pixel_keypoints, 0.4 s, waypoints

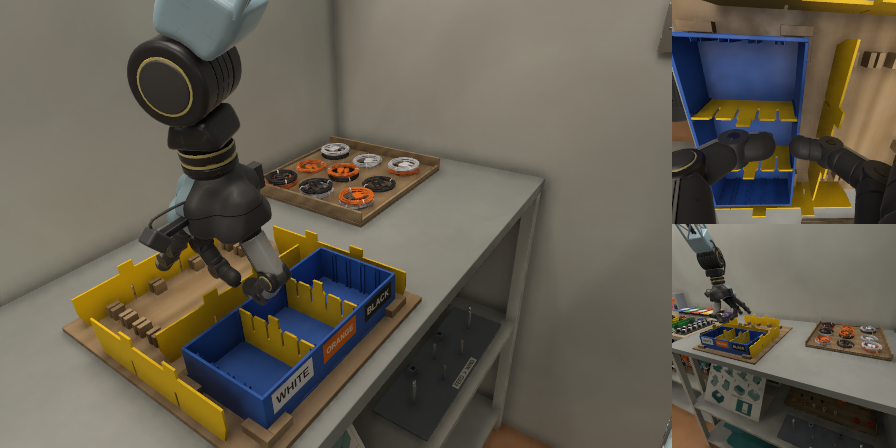R -120 82 618, 8 82 57, -79 -30 53, 12, tips 0 -20 157, 30 122 159, 0 15 157, -30 122 159. Base. Camera 1339, -5 -87 -49

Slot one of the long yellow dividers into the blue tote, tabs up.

R367463565389587545376577542t500503500i500501499m500498501r500502499 B500500500
